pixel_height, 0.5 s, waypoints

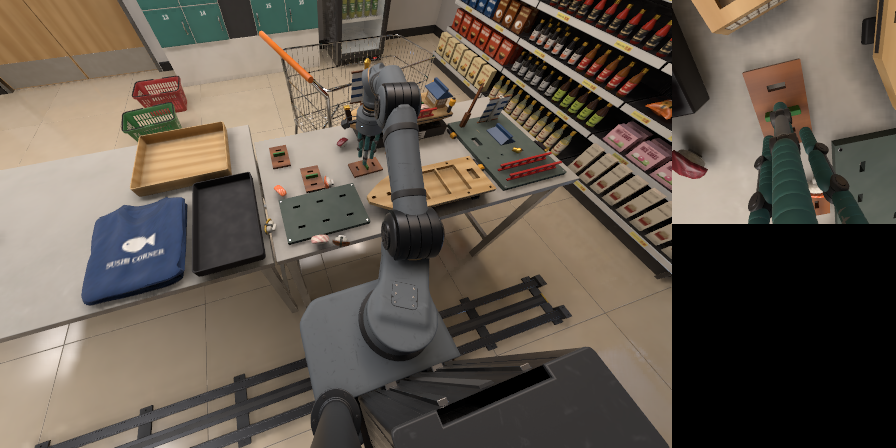R 119 679 737, 0 100 0, 76 0 -65, 38. Base. Camera 726, 0 85 53, 100 0 0

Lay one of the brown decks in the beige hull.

R364162014501499500500 B500500500
